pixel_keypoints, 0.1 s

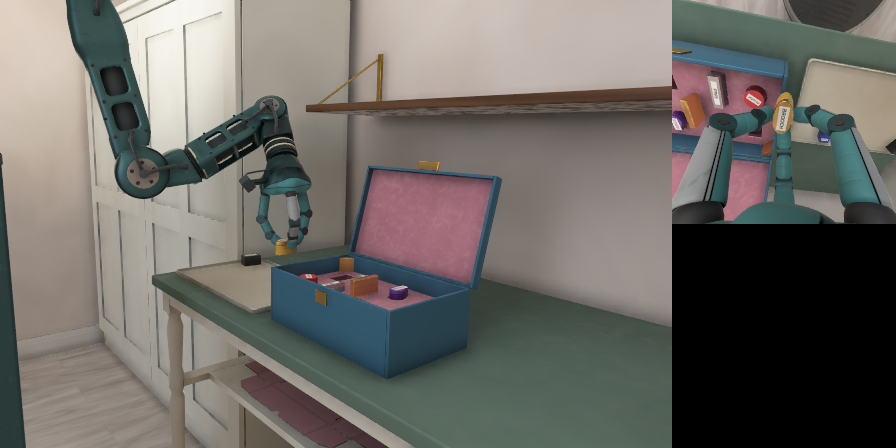R -90 30 995, 5 98 20, -33 -18 93, 24, tips 0 -21 152, 17 10 152, -17 10 152. Base. Camera 349, 2 -99 -17

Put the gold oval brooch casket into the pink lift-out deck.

R466428462471526468468522455t500509496i490494495m509494496 B500500500
